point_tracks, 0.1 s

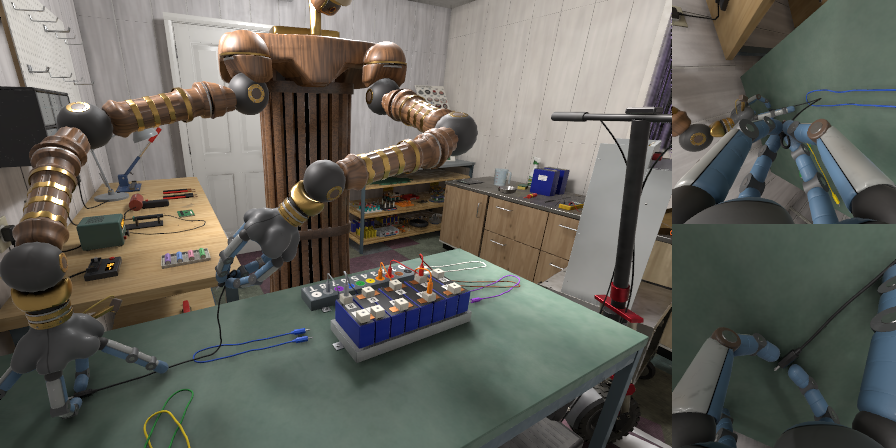R -497 337 630, -1 94 33, 42 30 -86, 24, tips 0 -22 163, 146 0 157, 0 22 162, -146 0 158. L -223 108 687, -71 68 19, 45 23 86, 7, tips 0 11 179, 13 -2 180, -1 -16 181, -13 1 180. Base. Camera 529, 1 -94 -33
0: (61.0, 346.4, 0.590)
1: (80.7, 388.8, 0.649)
2: (74.9, 406.2, 0.611)
3: (0.000, -0.022, 0.163)
4: (0.146, 0.000, 0.157)
5: (0.000, 0.022, 0.162)
6: (-0.146, 0.000, 0.158)
10: (267.4, 236.1, 0.664)
11: (233.7, 274.9, 0.698)
12: (224.5, 273.7, 0.675)
13: (0.000, 0.011, 0.179)
14: (0.013, -0.002, 0.180)
15: (-0.001, -0.016, 0.181)
16: (-0.013, 0.001, 0.180)
base: (0.000, 0.000, 0.000)

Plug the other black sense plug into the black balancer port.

0: (60.8, 346.0, 0.590)
1: (79.4, 390.7, 0.644)
2: (75.4, 404.0, 0.615)
3: (0.000, -0.017, 0.163)
4: (0.147, 0.000, 0.157)
5: (0.000, 0.017, 0.162)
6: (-0.145, 0.000, 0.157)
10: (267.4, 236.1, 0.664)
11: (232.6, 274.7, 0.695)
12: (225.6, 273.9, 0.678)
13: (0.000, -0.004, 0.171)
14: (-0.009, -0.001, 0.166)
15: (0.000, 0.010, 0.166)
16: (0.008, 0.000, 0.167)
